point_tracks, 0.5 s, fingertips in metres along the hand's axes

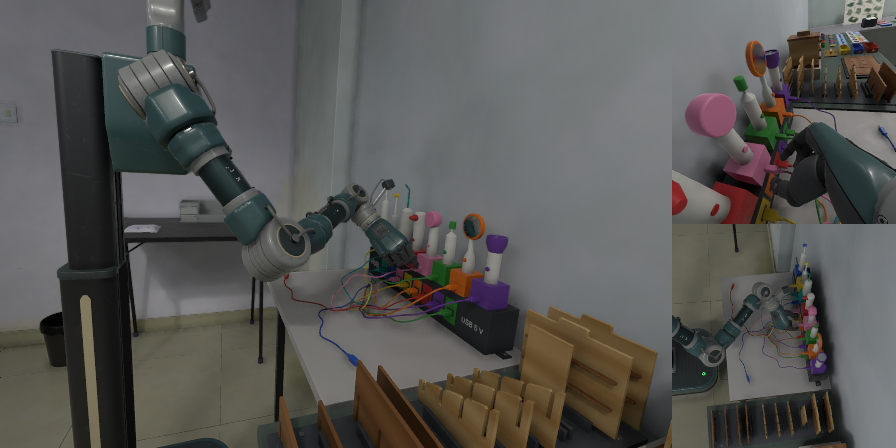R 194 96 831, 57 70 42, 29 30 -91, 14, tips 15 26 124, 15 67 125, 7 42 69, -10 42 61, -22 41 55. Base. Camera 355, 6 -98 -17
0: (386.3, 227.8, 0.781)
1: (406.5, 257.4, 0.847)
2: (413.1, 262.8, 0.816)
3 thumb: (0.015, 0.026, 0.124)
4 index: (0.015, 0.067, 0.125)
5 middle: (0.007, 0.042, 0.069)
6 ring: (-0.010, 0.042, 0.061)
7 little: (-0.022, 0.041, 0.055)
base: (0.000, 0.000, 0.000)

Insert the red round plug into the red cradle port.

0: (345.0, 218.4, 0.789)
1: (366.4, 245.2, 0.866)
2: (374.2, 248.0, 0.840)
3 thumb: (0.015, 0.027, 0.124)
4 index: (0.015, 0.066, 0.125)
5 middle: (0.007, 0.043, 0.073)
6 ring: (-0.010, 0.041, 0.065)
7 little: (-0.021, 0.039, 0.059)
